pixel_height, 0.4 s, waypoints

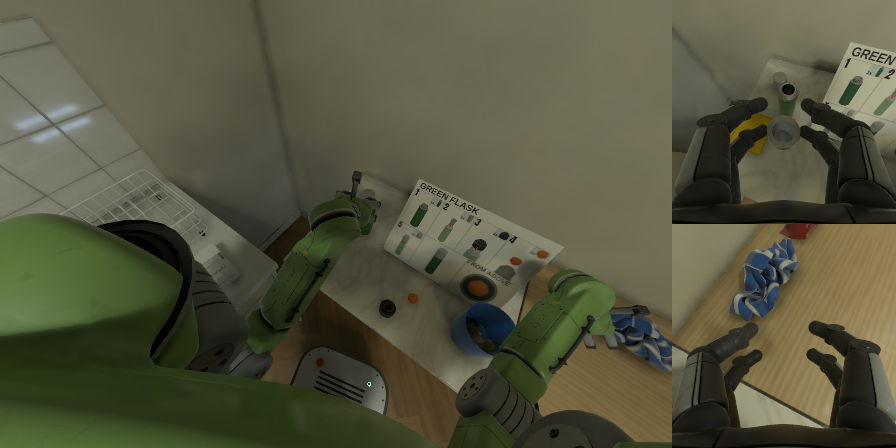R 679 641 119, 69 71 -13, -18 0 -98, 56, tips 18 -36 147, 18 36 146, -18 36 146, -18 -36 146. L 63 475 402, 26 63 73, 94 0 -34, 36, tips 18 26 147, 18 -26 146, -18 -27 147, -18 26 146. Base. Camera 788, 0 82 57, 100 0 0

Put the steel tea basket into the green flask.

R591325146500500500501t500500499i500500500m500500500r500500500 L367193284500500500501t500501500i500500500m500512497r500488497
